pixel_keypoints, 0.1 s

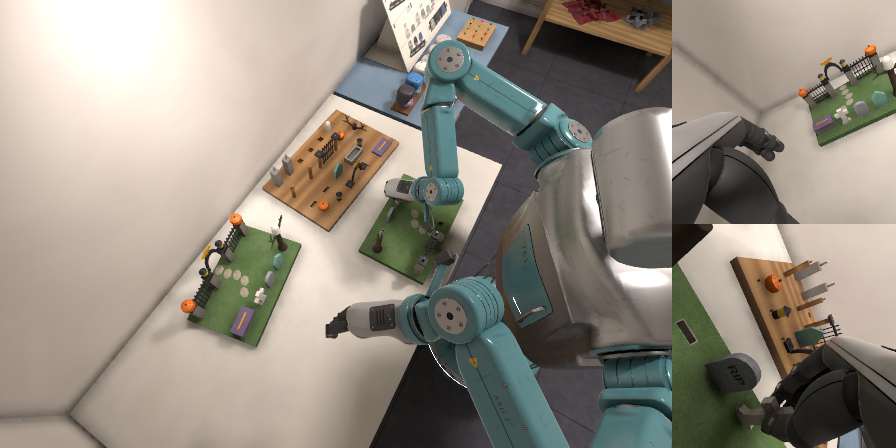R 182 -78 1011, 19 12 98, -90 -39 22, 5, tips 16 36 125, 21 57 126, 4 56 126. L 55 177 602, 2 45 89, 100 -1 -2, 96, tips 15 12 123, 21 -106 124, 4 -106 125. Base. Camera 941, -2 -45 -89

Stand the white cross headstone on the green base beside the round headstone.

R561445499567462498556455500t500500500i500502500m500502500 L536628500 B500500500
